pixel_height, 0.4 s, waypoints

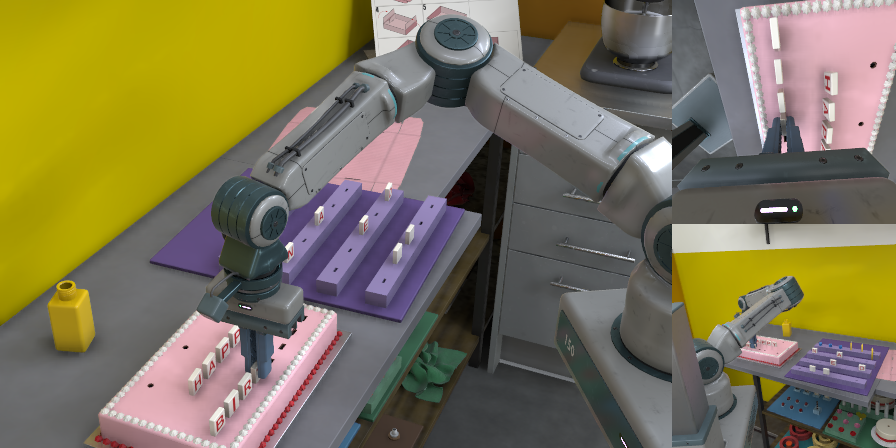R -98 738 909, 0 100 0, -92 0 39, 7. Base. Camera 804, 0 50 86, 100 0 0

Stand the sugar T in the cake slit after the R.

R257367063500500500499 B500500500
